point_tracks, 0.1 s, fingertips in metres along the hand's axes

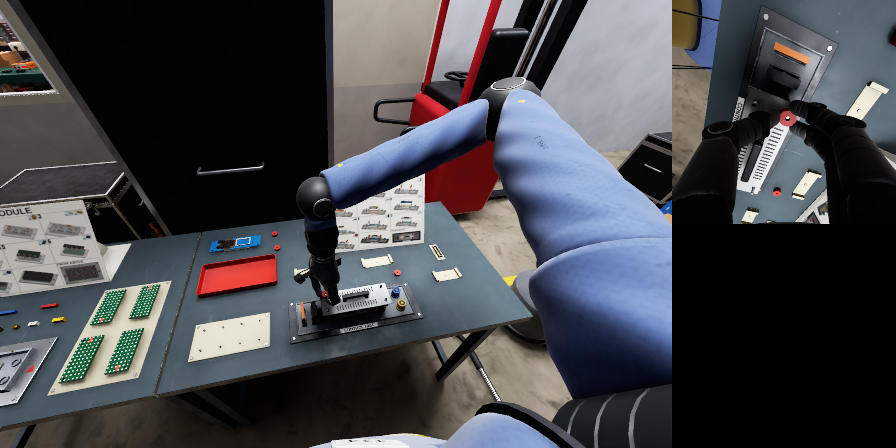R -30 214 753, 1 73 69, -49 -60 64, 11, tips 0 -16 176, 15 16 178, -15 19 178. Base. Head -12 43. Camera 773, 0 -73 -68
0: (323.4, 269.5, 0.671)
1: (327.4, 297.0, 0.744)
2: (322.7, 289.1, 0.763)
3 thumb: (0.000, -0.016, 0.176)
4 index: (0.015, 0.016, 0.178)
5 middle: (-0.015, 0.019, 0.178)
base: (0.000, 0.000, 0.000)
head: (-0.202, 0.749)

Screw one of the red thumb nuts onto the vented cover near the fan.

0: (323.0, 269.0, 0.670)
1: (328.0, 296.4, 0.743)
2: (321.4, 288.8, 0.762)
3 thumb: (0.000, -0.017, 0.176)
4 index: (0.015, 0.018, 0.178)
5 middle: (-0.015, 0.021, 0.178)
head: (-0.204, 0.750)
